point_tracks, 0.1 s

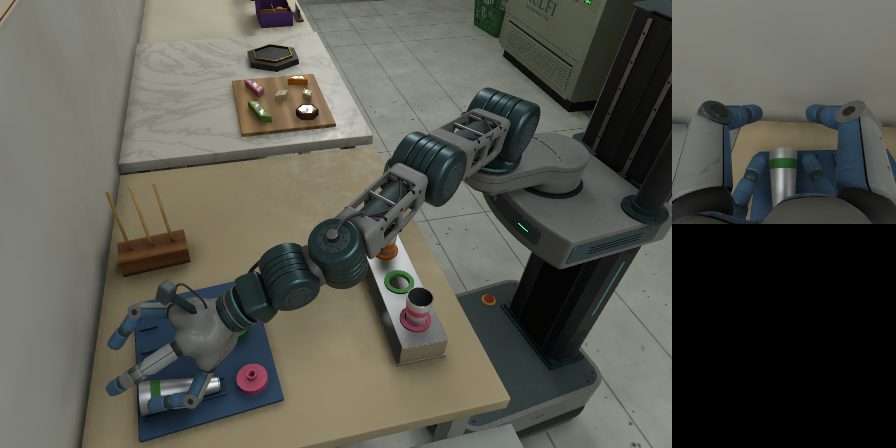R -282 211 705, -84 53 13, 12 -6 99, 83, tips 0 -51 157, 51 0 157, 0 51 157, -51 0 157. Base. Camera 735, 2 -74 -67
0: (205.1, 328.0, 0.689)
1: (118.0, 384.1, 0.654)
2: (155.1, 358.5, 0.756)
3: (0.000, -0.051, 0.157)
4: (0.051, 0.000, 0.157)
5: (0.000, 0.051, 0.157)
6: (-0.051, 0.000, 0.157)
base: (0.000, 0.000, 0.000)

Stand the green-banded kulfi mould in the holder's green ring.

0: (202.6, 339.0, 0.700)
1: (116.7, 395.0, 0.665)
2: (153.2, 368.1, 0.767)
3: (0.000, -0.050, 0.157)
5: (0.000, 0.050, 0.157)
